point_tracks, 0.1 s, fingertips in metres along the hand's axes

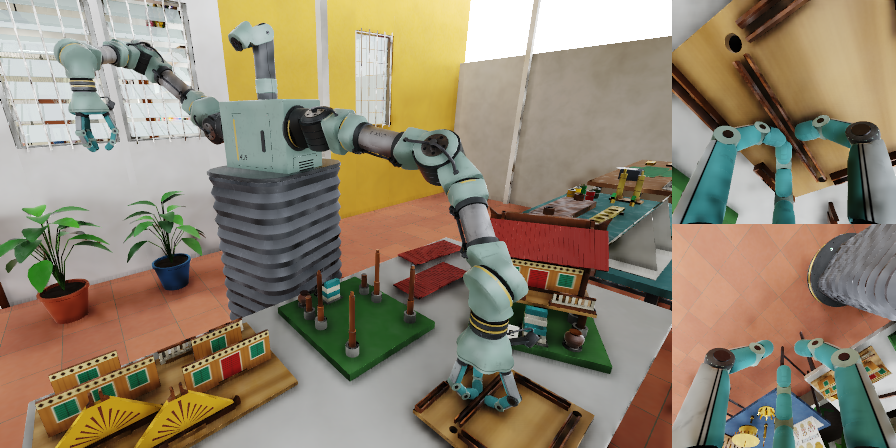R -706 -232 978, 2 94 33, 82 17 -54, 29, tips 0 -23 147, 20 11 147, -20 11 147. L 261 320 610, 2 94 33, 63 24 -74, 7, tips 0 21 132, 5 -4 132, -6 -4 132. Base. Camera 530, -2 -94 -33
0: (86.5, 102.1, 0.938)
1: (93.9, 144.7, 0.991)
2: (101.0, 145.4, 0.965)
3 thumb: (0.000, -0.023, 0.147)
4 index: (0.020, 0.011, 0.147)
5 middle: (-0.020, 0.011, 0.147)
10: (484.2, 342.1, 0.570)
11: (483.0, 400.2, 0.600)
12: (469.3, 391.1, 0.620)
13 thumb: (0.000, 0.021, 0.132)
14 index: (0.005, -0.004, 0.132)
15 middle: (-0.006, -0.004, 0.132)
base: (0.000, 0.000, 0.000)

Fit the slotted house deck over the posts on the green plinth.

0: (86.5, 102.1, 0.939)
1: (93.9, 144.7, 0.992)
2: (101.1, 145.4, 0.965)
10: (484.1, 341.3, 0.571)
11: (483.0, 399.4, 0.600)
12: (469.4, 390.4, 0.620)
13 thumb: (0.000, 0.005, 0.123)
14 index: (-0.013, 0.007, 0.115)
15 middle: (0.012, 0.007, 0.115)
